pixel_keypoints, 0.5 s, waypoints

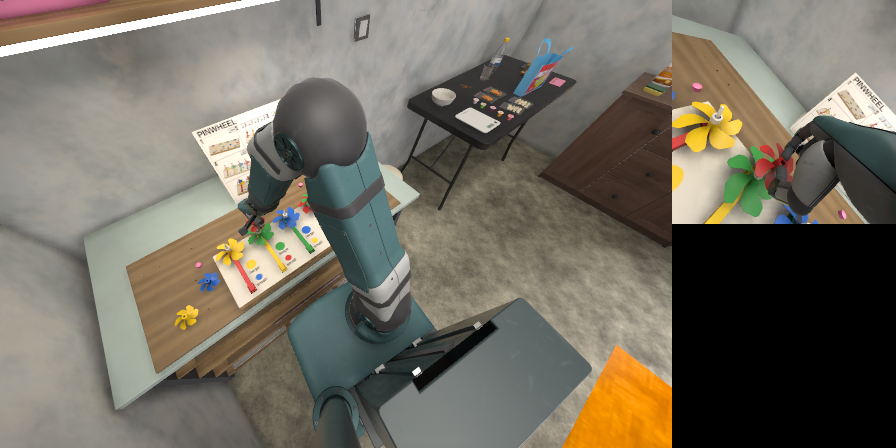R -273 -4 765, 0 55 84, -75 -55 36, 3, tips 18 33 106, 19 59 108, 7 44 63. Base. Camera 752, 0 -55 -84

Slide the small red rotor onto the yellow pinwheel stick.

R407464498420499500418496496t500504498i501495497m500500500 B500500500
